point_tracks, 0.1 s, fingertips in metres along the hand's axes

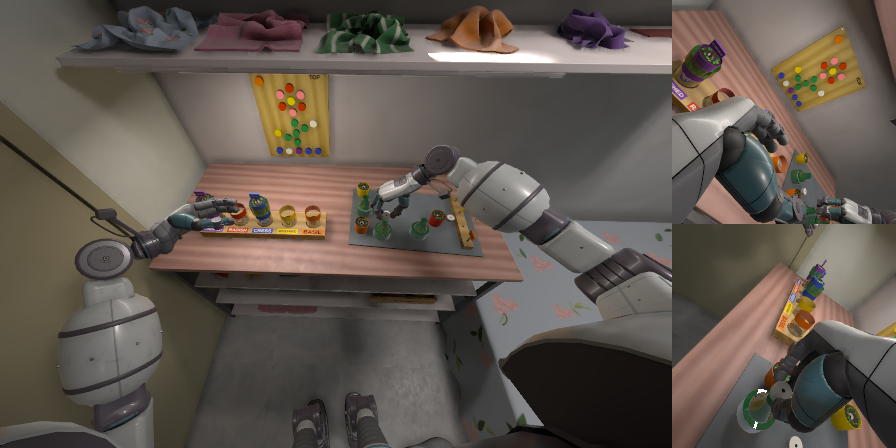R 183 -36 797, 0 60 80, -100 -7 5, 21, tips 22 39 152, 34 81 154, 9 79 153. L -286 -28 597, 96 -14 24, 28 44 -85, 79, tips 22 -8 153, 34 -107 154, 9 -108 155. Base. Head -8 53. Camera 745, 0 -60 -80
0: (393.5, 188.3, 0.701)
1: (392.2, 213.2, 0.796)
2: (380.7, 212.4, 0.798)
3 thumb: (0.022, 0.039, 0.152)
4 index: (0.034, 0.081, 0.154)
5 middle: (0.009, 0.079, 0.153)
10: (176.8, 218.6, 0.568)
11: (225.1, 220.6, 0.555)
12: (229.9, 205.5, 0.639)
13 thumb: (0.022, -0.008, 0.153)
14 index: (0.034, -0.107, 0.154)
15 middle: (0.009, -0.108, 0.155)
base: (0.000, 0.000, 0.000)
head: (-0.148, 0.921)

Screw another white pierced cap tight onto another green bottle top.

0: (393.2, 188.4, 0.702)
1: (389.8, 213.2, 0.797)
2: (382.4, 212.8, 0.798)
3 thumb: (0.025, 0.059, 0.146)
4 index: (0.032, 0.069, 0.151)
5 middle: (0.009, 0.071, 0.151)
10: (175.3, 220.4, 0.568)
11: (219.8, 218.8, 0.540)
12: (229.0, 206.3, 0.630)
15 middle: (0.009, -0.109, 0.155)
